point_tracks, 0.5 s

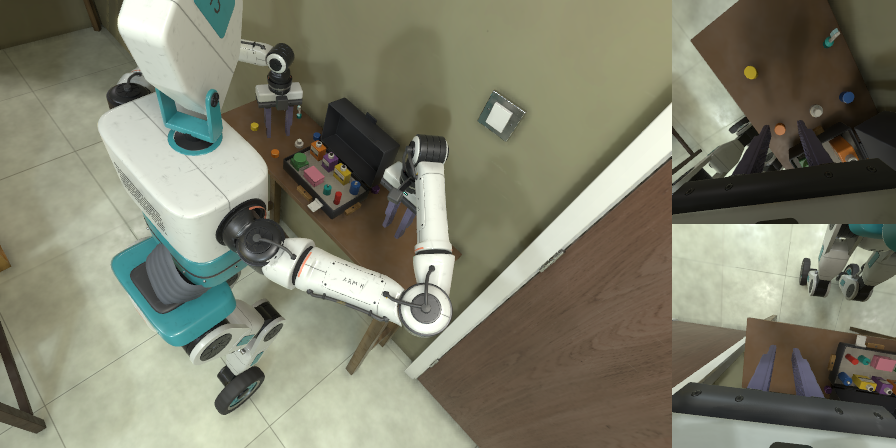R 141 8 985, -14 57 81, -66 -66 35, 30. L -185 -293 1287, -14 58 81, 94 -17 29, 50. Base. Camera 980, 14 -57 -81
0: (406.8, 195.5, 0.888)
1: (400.2, 233.1, 0.976)
2: (385.7, 219.5, 0.994)
10: (278.0, 100.0, 1.191)
11: (287.7, 129.9, 1.297)
12: (266.1, 132.1, 1.277)
base: (0.000, 0.000, 0.000)

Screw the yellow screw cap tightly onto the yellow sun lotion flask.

0: (406.8, 195.6, 0.888)
1: (400.1, 233.2, 0.976)
2: (385.6, 219.7, 0.994)
10: (268.1, 93.6, 1.216)
11: (272.3, 117.9, 1.333)
12: (263.3, 130.9, 1.292)
